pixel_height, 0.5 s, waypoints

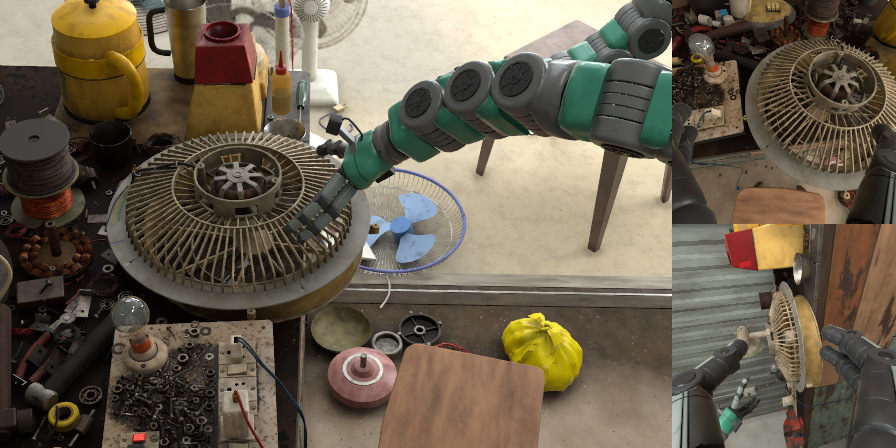R 210 1031 1446, -97 19 -13, 19 98 -1, 74, tips 0 -46 146, 12 45 147, -12 45 147. L -17 931 1088, -72 68 13, 18 -1 98, 126, tips 0 93 134, 12 -92 135, -12 -91 135. Camera 1163, 2 67 74, 100 -3 0

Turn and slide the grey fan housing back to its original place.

R432180068494493556501t500500500i500500500m500500500 L264147207499504501500t500500500i500500500m500500500
